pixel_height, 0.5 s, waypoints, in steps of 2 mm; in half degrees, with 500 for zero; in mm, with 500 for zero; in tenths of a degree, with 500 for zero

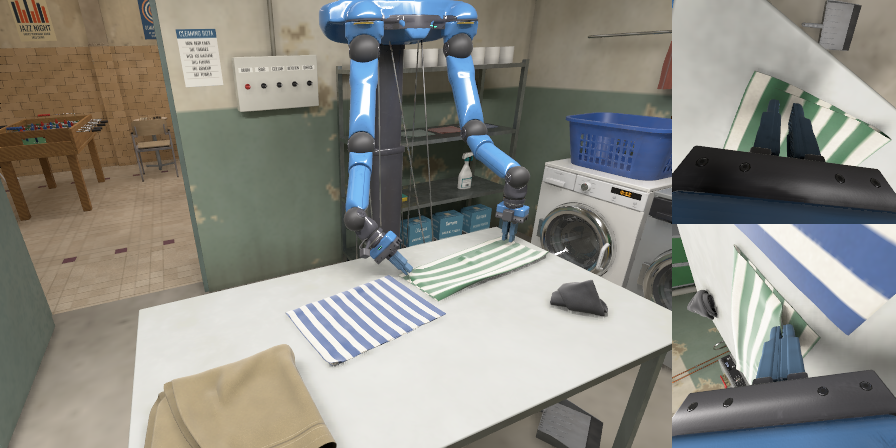R 202 611 1062, 69 64 -33, -60 77 22, 2. L 601 612 1273, 0 100 0, 73 0 -69, 14. Base. Camera 1476, -1 39 92, 100 3 0

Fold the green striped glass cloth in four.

R406269432500500500498 L507236433500460500503 B500500500
